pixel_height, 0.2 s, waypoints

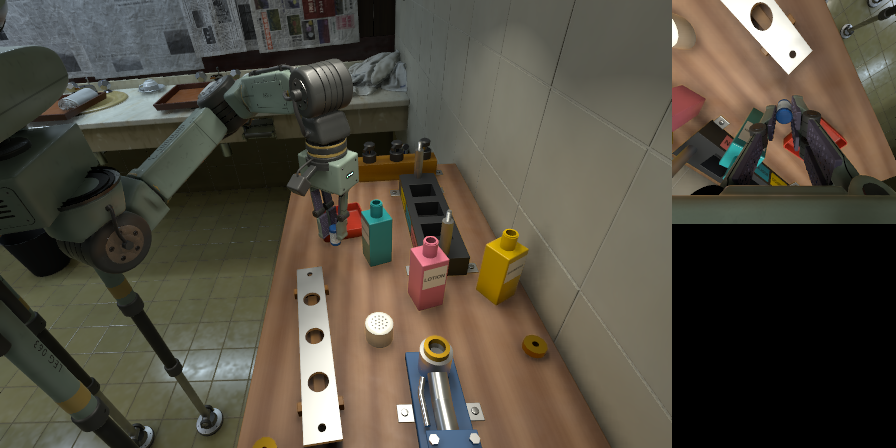R -33 391 512, 0 100 0, -79 0 61, 18. Camera 482, -5 60 80, 100 8 0

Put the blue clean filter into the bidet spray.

R344227115500500500497
